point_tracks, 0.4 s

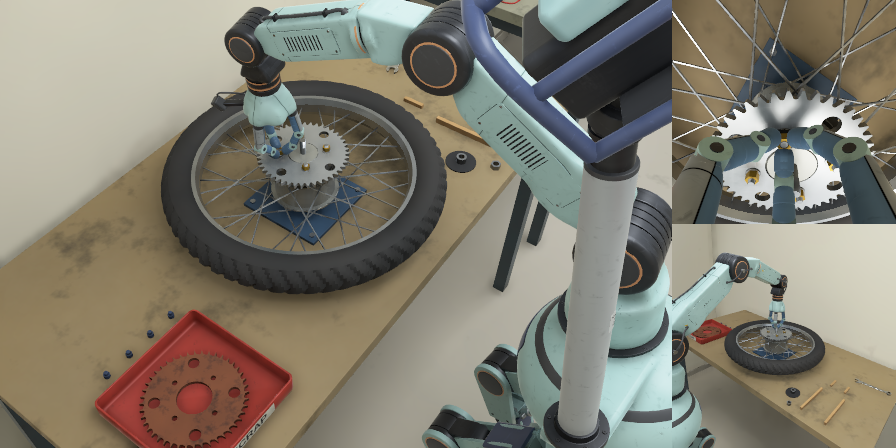R -108 -144 1371, 10 64 76, 55 -68 49, 8, tips 0 -12 146, 11 6 146, -11 6 146. Base. Camera 1083, -1 -66 -75
0: (266.8, 98.1, 1.279)
1: (273.3, 151.7, 1.364)
2: (282.1, 142.4, 1.378)
3: (0.000, -0.012, 0.146)
4: (0.011, 0.006, 0.146)
5: (-0.011, 0.006, 0.146)
base: (0.000, 0.000, 0.000)

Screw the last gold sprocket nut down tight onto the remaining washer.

0: (267.0, 99.4, 1.280)
1: (272.9, 148.6, 1.372)
2: (283.4, 147.5, 1.371)
3: (0.000, -0.005, 0.143)
4: (0.002, 0.002, 0.142)
5: (-0.002, 0.000, 0.141)
